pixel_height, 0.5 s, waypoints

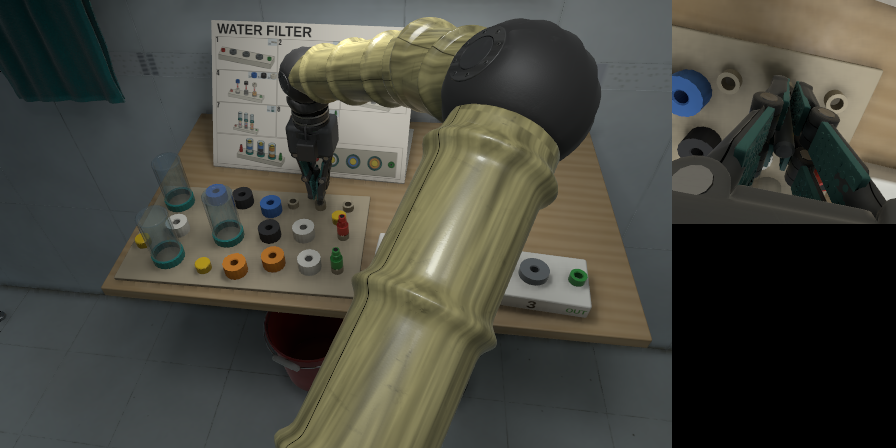R -72 655 743, 0 100 -1, 97 0 -23, 5. Base. Camera 722, -4 72 70, 100 6 0

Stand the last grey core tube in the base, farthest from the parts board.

R332176099500500500501 B500500500
